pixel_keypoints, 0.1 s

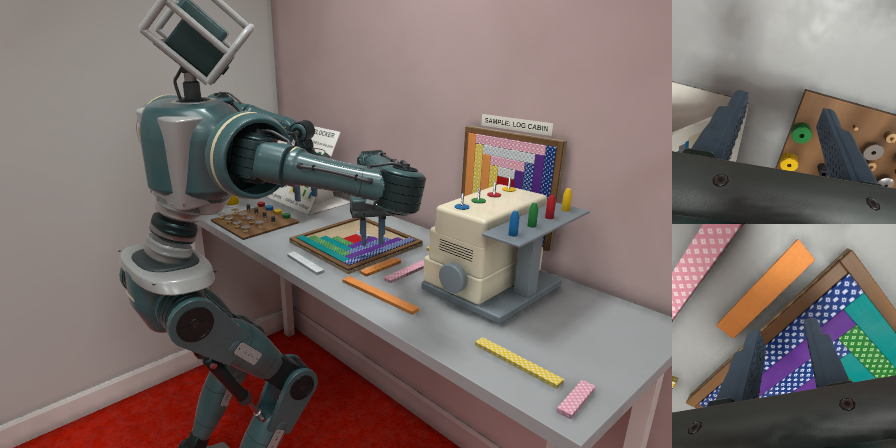R 96 42 1354, 3 93 37, -99 7 -9, 34. L -97 -94 1670, 3 93 36, -74 26 -62, 59. Base. Camera 610, -3 -93 -36

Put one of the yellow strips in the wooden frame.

R538467456548534453527533461 L467402500460460500479451500 B500500500
